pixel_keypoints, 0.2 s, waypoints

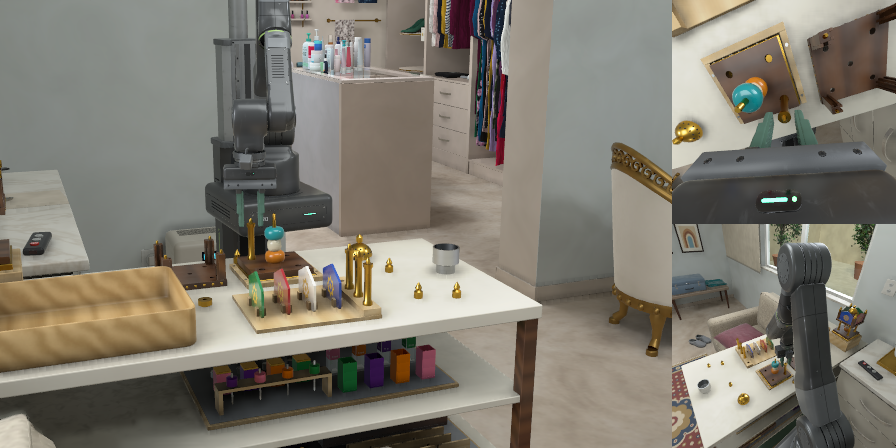R -184 -8 1839, 0 97 25, -99 2 -10, 30. Base. Camera 564, 0 -97 -25

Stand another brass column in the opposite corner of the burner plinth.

R418387489433469489406469489 B500500500
